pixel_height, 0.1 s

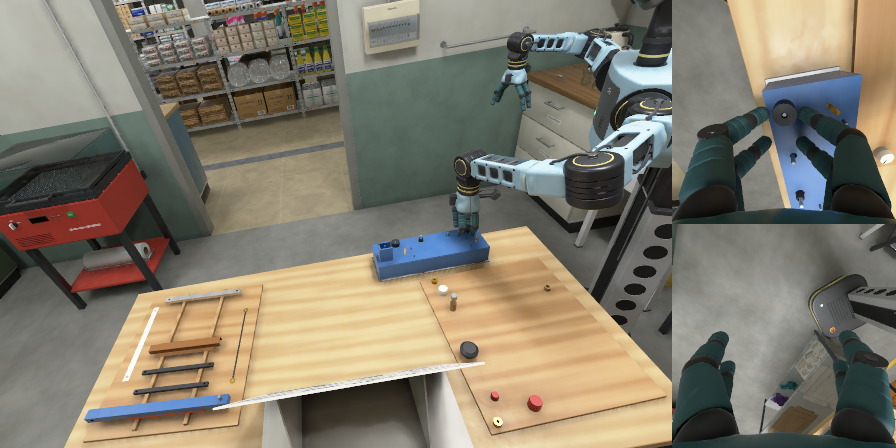R 635 531 1388, 0 100 0, 58 0 -81, 112, tips 19 -66 131, 19 66 131, -19 66 131, -19 -66 131. L 300 690 831, 0 100 0, -6 0 -100, 29, tips 19 22 132, 19 -23 131, -19 -22 131, -19 22 131. Base. Camera 770, -9 60 80, 99 14 0

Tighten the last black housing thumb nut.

R510102239i500500500 L463226081500515500491t500496499i500505499m500504500r500496500 B500500500
